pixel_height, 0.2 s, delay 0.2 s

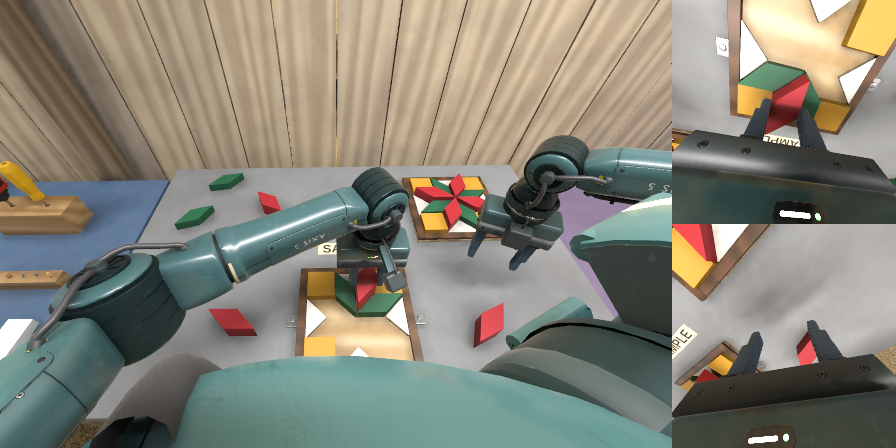R 293 447 322, 0 100 0, 91 0 -40, 63. L 57 471 288, 0 100 2, -100 0 -2, 37. Base. Head -26 48. Camera 542, 0 74 67, 100 0 0

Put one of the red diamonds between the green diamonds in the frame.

L365281061500500500490 B500500500
